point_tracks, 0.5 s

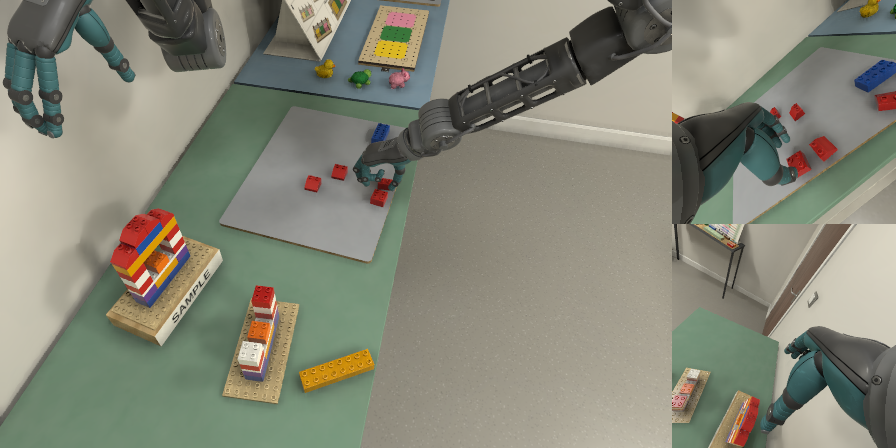R -288 -147 550, 1 64 77, -47 68 -56, 96, tips 15 -12 123, 21 106 124, 4 106 125, -13 107 122. L 97 -93 1034, 0 65 76, 92 29 -25, 40, tips 15 -19 124, 24 -73 125, 6 -74 125, -10 -40 66. Base. Camera 800, 0 -64 -77
0: (39.1, -7.3, 0.458)
1: (125.1, 72.5, 0.583)
2: (48.6, 124.7, 0.517)
3: (0.015, -0.012, 0.123)
4: (0.021, 0.106, 0.124)
5: (0.004, 0.106, 0.125)
6: (-0.013, 0.107, 0.122)
10: (383.4, 138.0, 0.943)
11: (391.9, 184.6, 1.027)
12: (366.3, 177.4, 1.042)
13: (0.015, -0.019, 0.124)
14: (0.024, -0.073, 0.125)
15: (0.006, -0.074, 0.125)
16: (-0.010, -0.040, 0.066)
base: (0.000, 0.000, 0.000)

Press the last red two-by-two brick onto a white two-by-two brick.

0: (39.1, -7.6, 0.458)
1: (125.0, 72.4, 0.582)
2: (48.5, 124.5, 0.517)
10: (382.7, 143.7, 0.953)
11: (391.2, 189.4, 1.036)
12: (365.9, 182.1, 1.051)
14: (0.024, -0.074, 0.125)
